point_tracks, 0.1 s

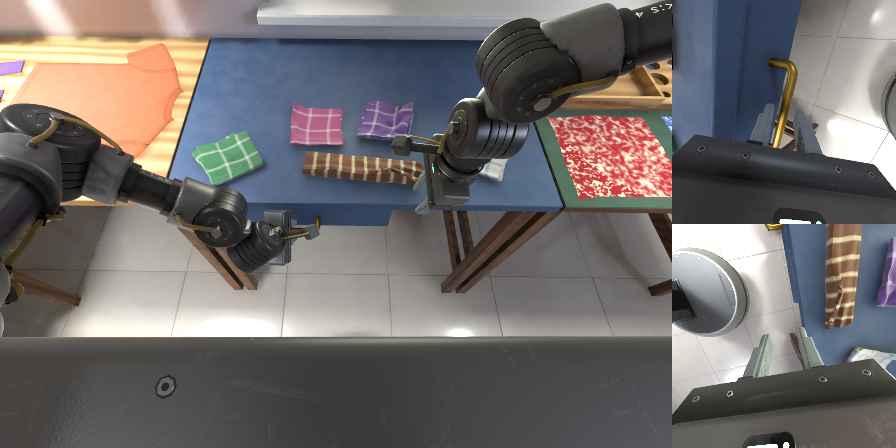R 158 -48 608, -14 34 93, 0 -94 34, 35. L -105 16 784, 18 -11 98, -1 99 12, 28. Base. Head 0 62. Camera 1411, 0 -47 -88
0: (451.4, 164.0, 0.496)
1: (422.1, 210.5, 0.598)
2: (419.4, 183.3, 0.617)
10: (272.2, 237.8, 0.666)
11: (290.5, 240.0, 0.787)
12: (290.5, 219.8, 0.781)
base: (0.000, 0.000, 0.000)
head: (-0.001, 1.081)

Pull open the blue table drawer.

0: (451.3, 164.0, 0.496)
1: (422.1, 210.5, 0.598)
2: (419.4, 183.3, 0.617)
10: (273.8, 236.8, 0.679)
11: (292.0, 238.1, 0.798)
12: (291.9, 219.4, 0.793)
head: (-0.004, 1.082)
